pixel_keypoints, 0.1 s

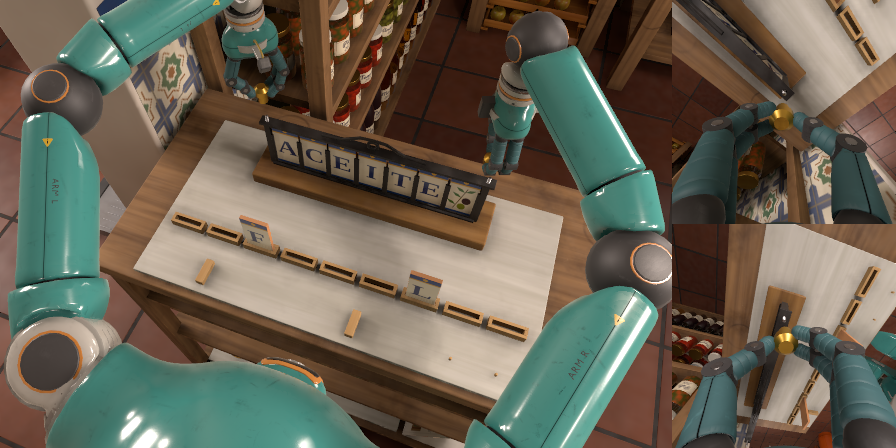R 257 -110 869, 3 50 87, -3 87 -50, 17, tips 0 -18 145, 12 16 146, -12 18 146. L -136 -244 957, 2 50 87, -94 31 -16, 17, tips 0 17 145, 12 -17 146, -12 -18 146. Base. Camera 941, -2 -50 -86

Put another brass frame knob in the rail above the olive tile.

R676324503656391499659408507t500523489i500482493m500480492 L414223500419306501431300499t500478489i500519492m500521491 B500500500
